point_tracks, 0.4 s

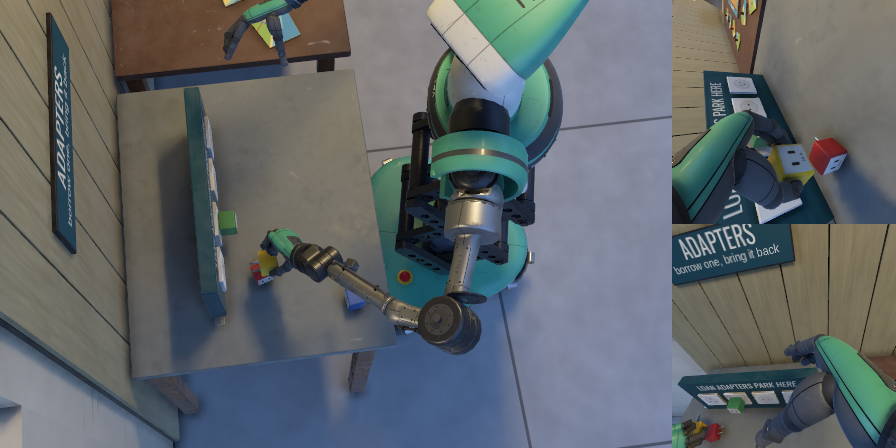R -167 -350 1883, -12 92 39, -99 -12 0, 96, tips 15 -12 123, 21 106 124, 4 106 125, -13 107 122, -28 104 102. L -148 82 2043, -59 46 67, 20 88 -43, 41, tips 15 -17 124, 24 -72 125, 6 -72 126, -10 -43 56, -22 -42 51. Base. Camera 2073, 2 -33 -94
0: (260.1, -1.3, 1.837)
1: (282.7, 60.0, 1.883)
2: (227.9, 53.1, 1.883)
3: (0.015, -0.012, 0.123)
4: (0.021, 0.106, 0.124)
5: (0.004, 0.106, 0.125)
6: (-0.013, 0.107, 0.122)
7: (-0.028, 0.104, 0.102)
10: (299.6, 235.5, 1.963)
11: (272.4, 271.0, 2.031)
12: (268.0, 247.1, 2.056)
13: (0.015, -0.017, 0.124)
14: (0.024, -0.072, 0.125)
15: (0.006, -0.072, 0.126)
16: (-0.010, -0.043, 0.056)
17: (-0.022, -0.042, 0.051)
base: (0.000, 0.000, 0.000)

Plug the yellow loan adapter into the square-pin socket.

0: (260.0, -1.3, 1.837)
1: (282.7, 59.9, 1.883)
2: (227.9, 53.0, 1.883)
10: (281.0, 244.7, 1.958)
11: (255.8, 271.6, 2.042)
12: (254.2, 252.7, 2.058)
13: (0.017, -0.039, 0.119)
14: (0.023, -0.061, 0.122)
15: (0.005, -0.060, 0.121)
16: (-0.010, -0.043, 0.055)
